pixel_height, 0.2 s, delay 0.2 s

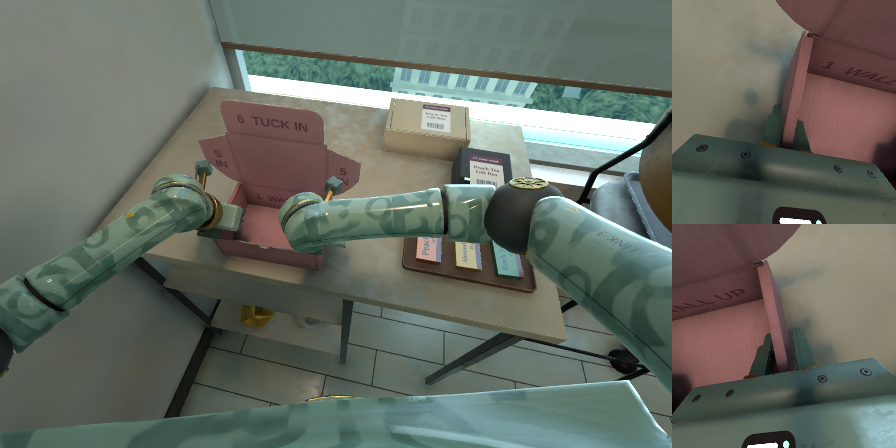R -26 556 358, 8 88 46, 98 1 -18, 24. L -232 554 393, 8 88 46, 98 1 -19, 9. Base. Camera 582, 0 82 57, 100 0 0

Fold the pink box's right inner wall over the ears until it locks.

R323232040500502499500 L233221029499501498496 B500500500
